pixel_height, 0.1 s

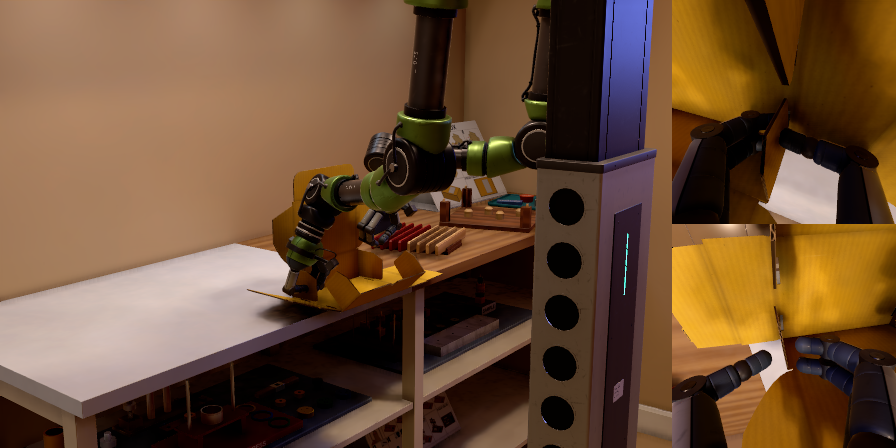R 88 475 1974, -26 96 6, -64 -13 -76, 23, tips 0 -21 129, 12 19 131, -12 19 131. L -72 546 1814, -1 93 37, -67 27 -69, 0, tips 0 3 122, 12 -10 132, -12 -9 130. Base. Camera 563, 0 21 98, 100 1 0

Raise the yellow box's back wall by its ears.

R396241099512504490502t500500500i500502500m500502500 L305295012499501499501t500491496i500516489m500515492 B500500500
